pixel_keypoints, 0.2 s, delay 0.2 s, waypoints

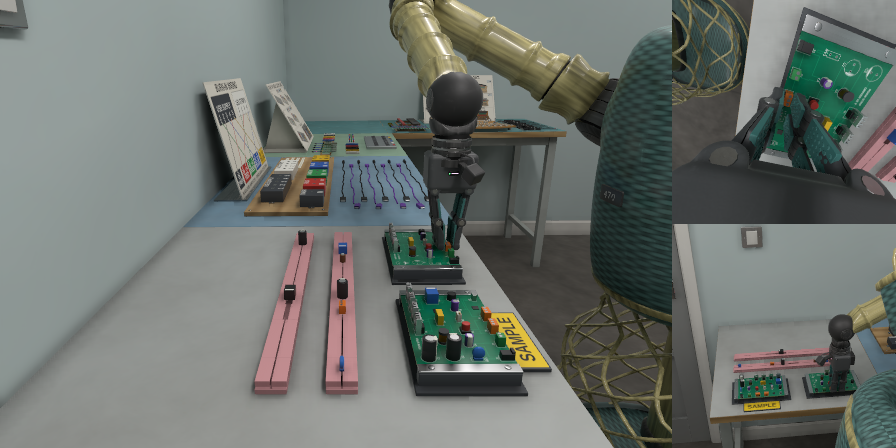R 193 21 815, 2 95 32, -100 1 2, 12. Camera 327, -1 -95 -32

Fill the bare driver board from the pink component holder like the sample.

R613401491617502492599502492
